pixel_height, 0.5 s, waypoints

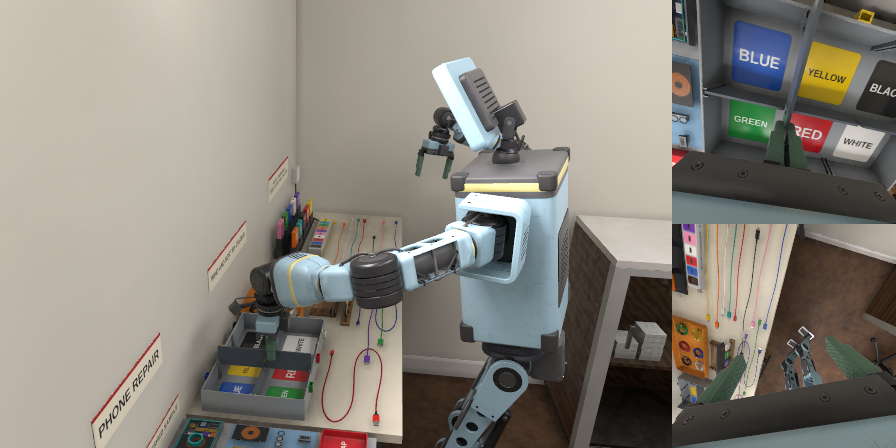R 366 532 1942, -15 98 -9, 91 17 39, 110. L -136 783 1151, 1 100 0, 11 0 99, 3. Base. Camera 872, 1 35 93, 100 -3 0

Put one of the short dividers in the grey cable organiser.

R431173341 L271357076501499501497 B499500500
